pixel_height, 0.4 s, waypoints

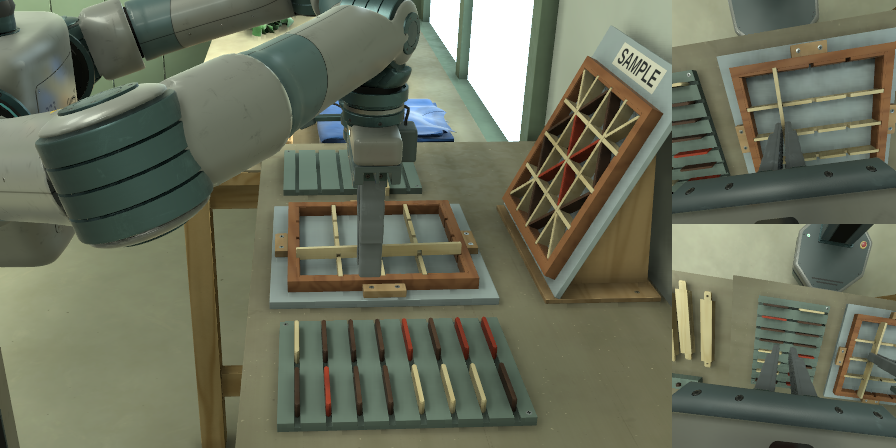R 39 447 840, -1 100 0, -4 0 100, 18. L 48 566 1112, 2 100 0, -5 0 100, 5. Camera 602, 0 43 90, 100 0 0

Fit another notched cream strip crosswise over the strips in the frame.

R366258156500500500500 L365247029500500504495
